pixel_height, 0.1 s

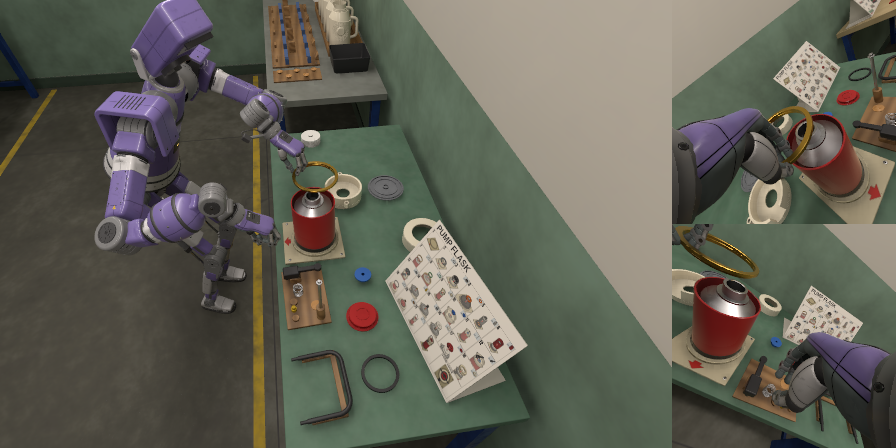R -212 890 725, 1 100 0, 100 -1 6, 18, tips 15 31 124, 24 63 126, 6 63 125, -10 41 66. L -136 839 990, 11 99 -3, -94 12 33, 5, tips 14 -36 124, 23 -56 125, 5 -56 126, -10 -43 56. Base. Camera 1122, 0 75 67, 100 0 0

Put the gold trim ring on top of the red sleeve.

R264240232500500500500r500500500 L292180270499503501495t501483494i498508497m500510495r500500500 B500500500
